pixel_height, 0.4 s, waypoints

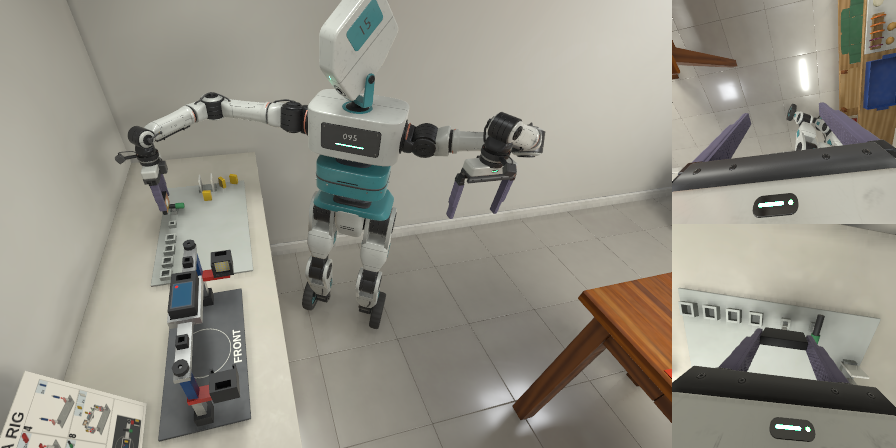R -604 845 1042, 0 100 -1, -24 1 97, 79. L 421 640 788, 0 100 0, -98 0 -21, 128. Base. Camera 989, 3 67 74, 100 -4 0

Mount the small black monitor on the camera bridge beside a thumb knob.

R163181272501522499490 L472210348
